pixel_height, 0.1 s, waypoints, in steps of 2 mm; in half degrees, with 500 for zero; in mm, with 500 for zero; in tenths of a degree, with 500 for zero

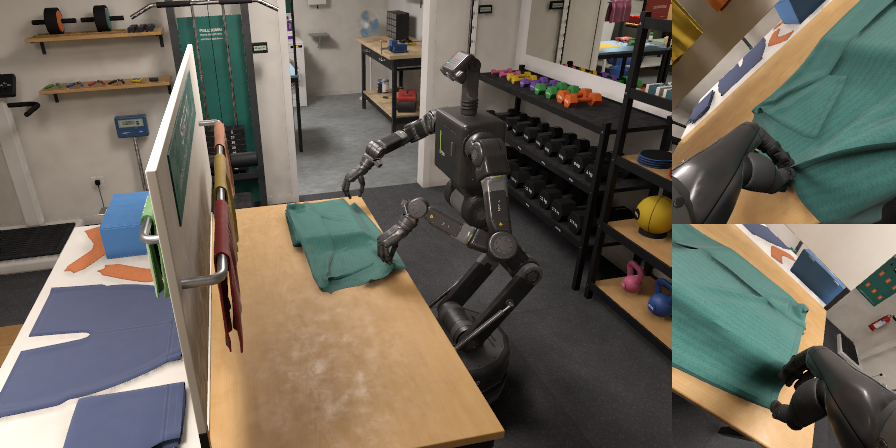R 51 974 2259, 0 100 0, -97 0 -24, 30, tips 15 25 124, 21 70 126, 4 69 126, -13 70 122, -27 72 109. L 152 982 1694, 0 100 0, 98 0 19, 0, tips 16 -37 125, 21 -51 126, 6 -50 125, -13 -47 122, -28 -49 109. Base. Camera 1837, -2 44 90, 100 3 0

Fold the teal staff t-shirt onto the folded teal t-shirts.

R354194432500500500501t500499500i500500500m500500500r500501500l500499500 L385256430500500500500t506454473i497527486m499512493r500500500l500500500 B500500500
